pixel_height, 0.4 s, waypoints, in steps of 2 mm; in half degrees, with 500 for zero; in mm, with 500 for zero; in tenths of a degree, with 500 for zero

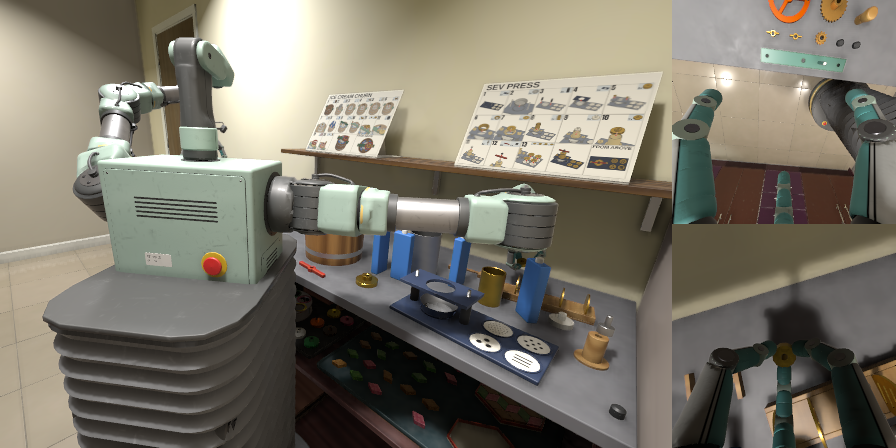R 560 336 832, 44 80 40, 10 40 -91, 22, tips 0 -18 146, 16 10 146, -17 10 146. L -485 117 1161, 0 100 0, 99 0 -11, 142, tips 0 82 147, 71 -41 147, -71 -41 147. Base. Camera 1213, 1 28 96, 100 -4 0

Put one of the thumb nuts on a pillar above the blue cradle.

R509249461476441493486t500511495i486491492m514492493 L203159548500500500500 B500500500
